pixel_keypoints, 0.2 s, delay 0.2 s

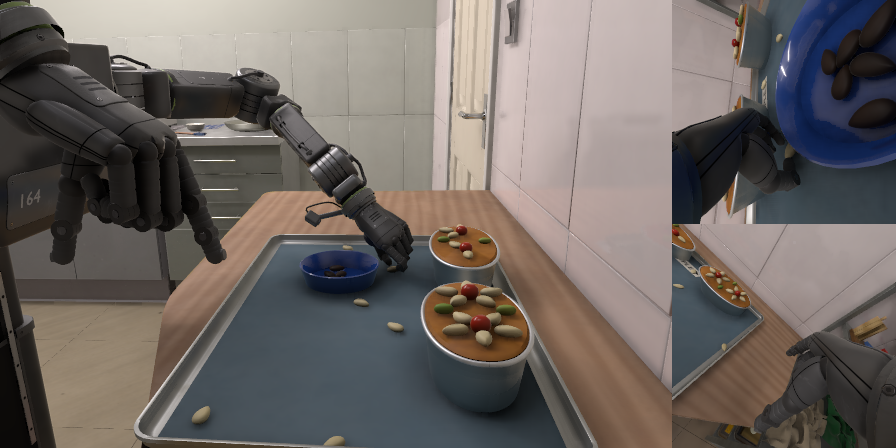R -126 16 340, 3 96 28, 100 -1 -7, 61, tips 12 -11 103, 13 89 104, 5 36 62, -8 33 55, -18 33 50. L 106 76 935, 43 78 46, -47 -24 85, 11, tips 14 -22 91, 14 -56 92, 5 -37 62, -8 -34 55, -18 -32 50. Base. Camera 1273, -2 -96 -28

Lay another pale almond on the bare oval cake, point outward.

R276242500246537500360536501t500501500i500499500m500500500l500500500 L532489502555566498563572506t501496499i501507500m500500500r500500500l500500499 B500500500
